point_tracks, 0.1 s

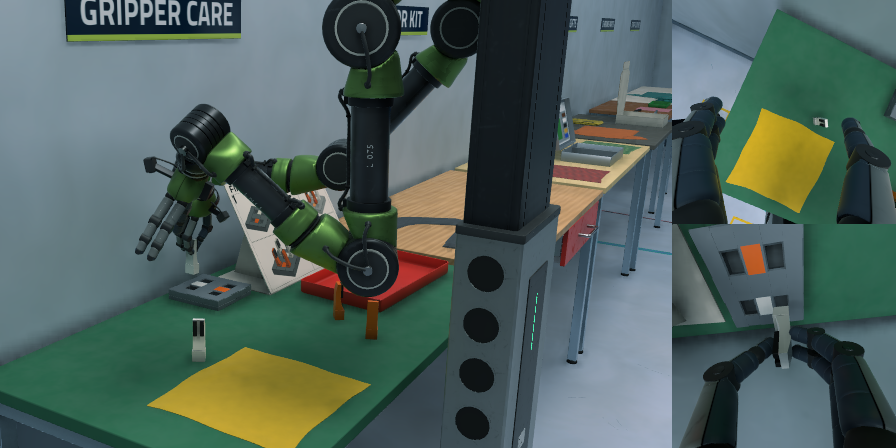R -350 53 1882, -27 89 37, -49 20 -85, 13, tips 0 -16 145, 12 14 146, -12 14 146. L -308 24 1382, -45 84 30, 15 -26 95, 126, tips 0 75 145, 12 -74 147, -12 -74 147. Base. Camera 697, 4 -96 -26
0: (201.0, 200.3, 1.838)
1: (195.4, 243.3, 1.896)
2: (186.7, 246.3, 1.868)
3: (0.000, -0.016, 0.145)
4: (0.012, 0.014, 0.146)
5: (-0.012, 0.014, 0.146)
10: (188.9, 179.0, 1.346)
11: (176.8, 226.0, 1.452)
12: (146.7, 248.4, 1.312)
13: (0.000, 0.075, 0.145)
14: (0.012, -0.074, 0.147)
15: (-0.012, -0.074, 0.147)
base: (0.000, 0.000, 0.000)

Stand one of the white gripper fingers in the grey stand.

0: (201.6, 210.6, 1.844)
1: (194.2, 253.6, 1.897)
2: (188.8, 255.6, 1.880)
3: (0.000, -0.005, 0.142)
4: (0.012, 0.007, 0.143)
5: (-0.012, 0.004, 0.141)
10: (189.1, 178.9, 1.346)
11: (177.0, 226.0, 1.452)
12: (147.0, 248.3, 1.312)
